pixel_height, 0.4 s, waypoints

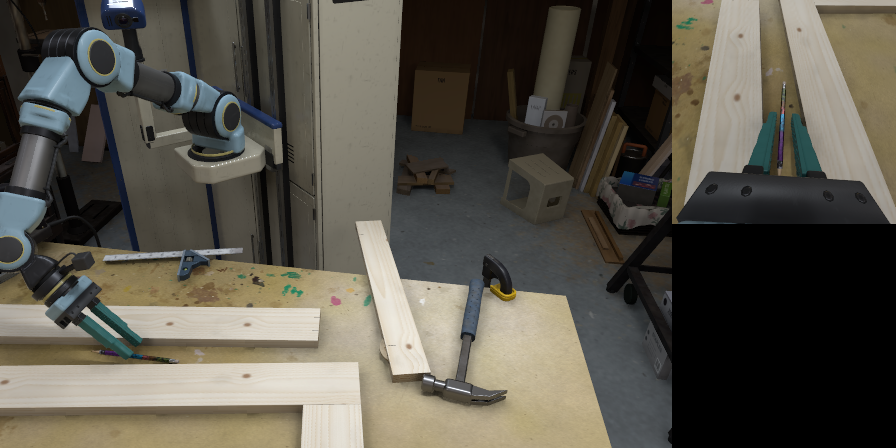R -358 643 692, 69 71 -13, -19 0 -98, 21. Camera 672, 0 50 86, 100 0 0

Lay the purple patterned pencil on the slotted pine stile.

R131352013500500500500
